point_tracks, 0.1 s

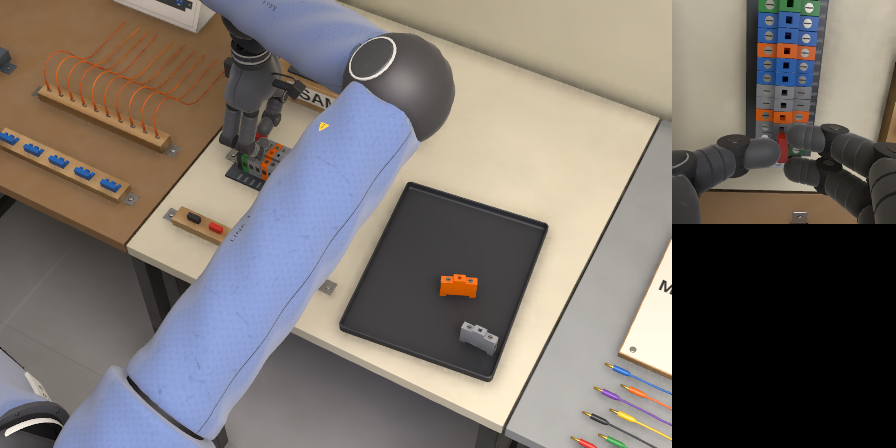R -124 -137 1708, 1 63 78, -49 68 -55, 3, tips 0 -15 158, 15 11 160, -15 11 160. Base. Camera 2181, -2 -60 -80
0: (253.6, 84.5, 1.615)
1: (262.4, 134.0, 1.715)
2: (254.9, 143.1, 1.702)
3: (0.000, -0.015, 0.158)
4: (0.015, 0.011, 0.160)
5: (-0.015, 0.011, 0.160)
base: (0.000, 0.000, 0.000)

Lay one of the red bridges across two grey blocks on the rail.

0: (253.8, 86.2, 1.617)
1: (262.3, 135.7, 1.716)
2: (255.8, 143.6, 1.705)
3: (0.000, -0.010, 0.155)
4: (0.015, 0.006, 0.158)
5: (-0.015, 0.006, 0.158)
base: (0.000, 0.000, 0.001)
